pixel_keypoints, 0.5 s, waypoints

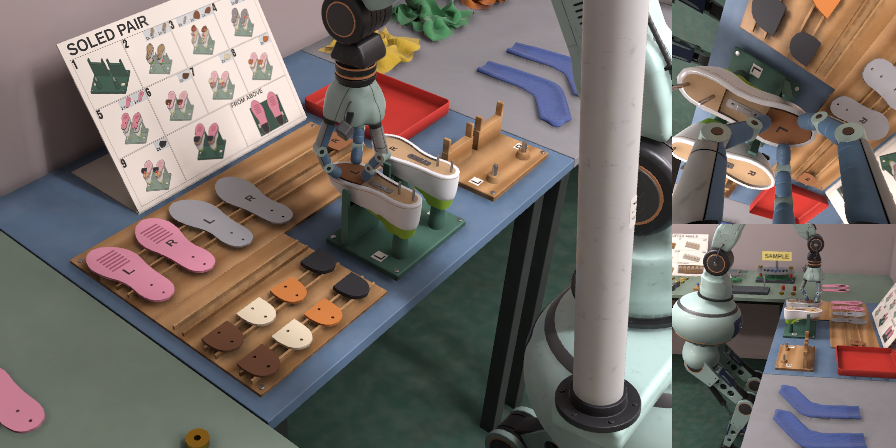R 26 -90 1297, -1 79 61, -77 -40 51, 37, tips 0 -26 146, 24 13 147, -23 13 147. Base. Camera 849, 1 -79 -61

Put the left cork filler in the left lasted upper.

R518309500533424498500400503t500494500i504503500m497503500 B500500500
